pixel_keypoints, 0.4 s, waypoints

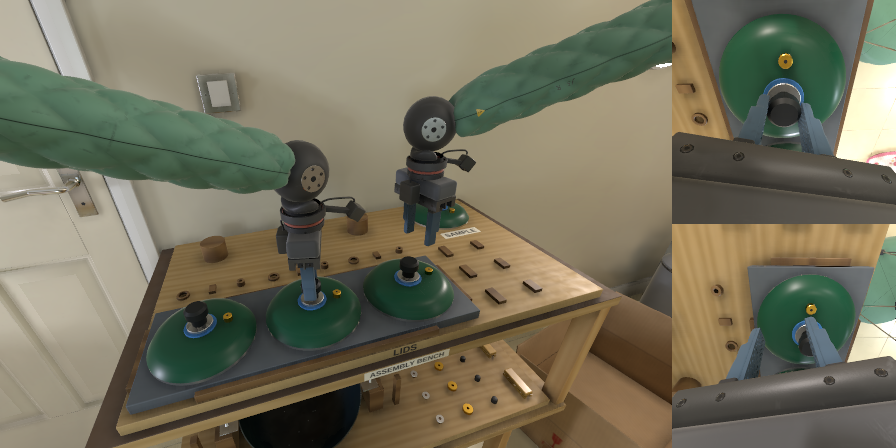R 166 17 613, 4 88 47, 50 39 -77, 48. L -45 108 544, 4 88 47, 2 47 -88, 34. Base. Camera 455, -4 -88 -47

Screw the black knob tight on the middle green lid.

R587426500 L467500500463599521484580483 B500500500
